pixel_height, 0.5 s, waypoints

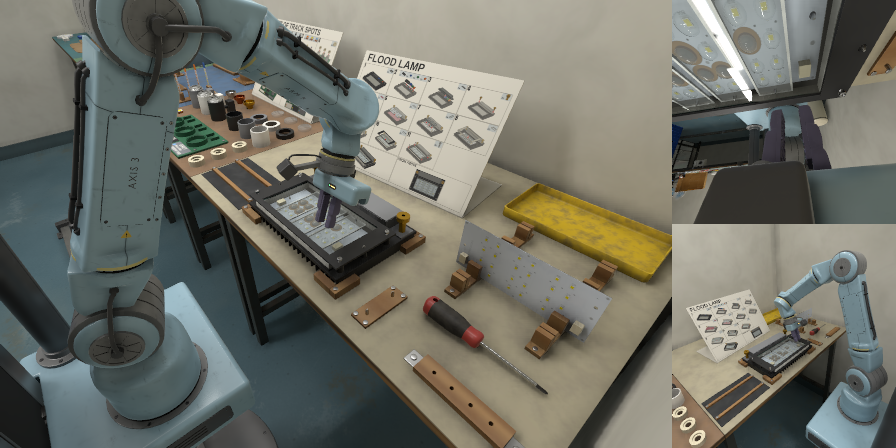R -36 403 548, -26 93 -26, 68 -1 -73, 16. Base. Camera 499, -2 61 79, 100 3 0

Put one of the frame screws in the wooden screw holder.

R285189103509586479500 B500501500
